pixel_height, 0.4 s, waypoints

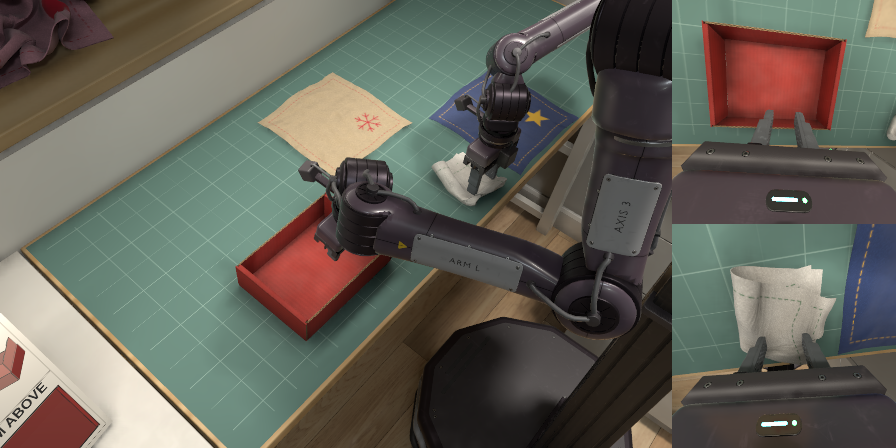R 319 956 857, 1 100 1, 70 -1 71, 50. L 34 861 622, -10 97 20, 67 -8 73, 30. Base. Camera 979, 2 79 61, 100 -3 0

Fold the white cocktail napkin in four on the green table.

R483182020499500501500 L341244118 B500501500
